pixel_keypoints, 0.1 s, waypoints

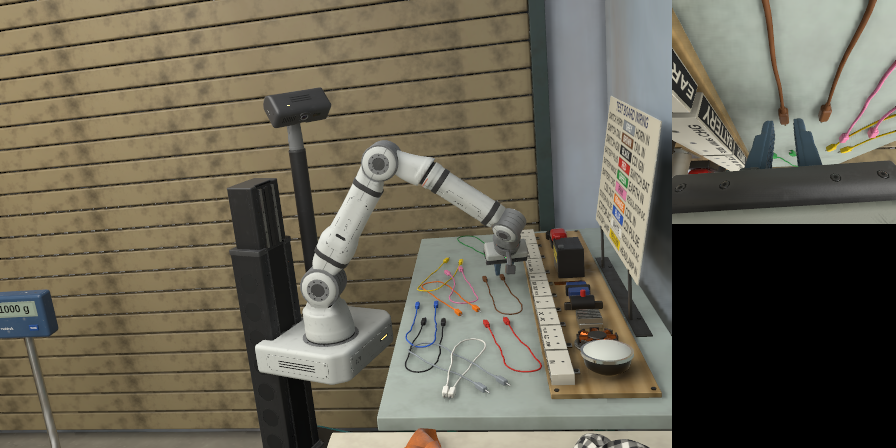R 477 132 1996, 12 58 81, -99 12 7, 21. Base. Camera 1534, -12 -96 -25

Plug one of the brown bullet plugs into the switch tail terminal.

R667535502672567502658569503 B501500500
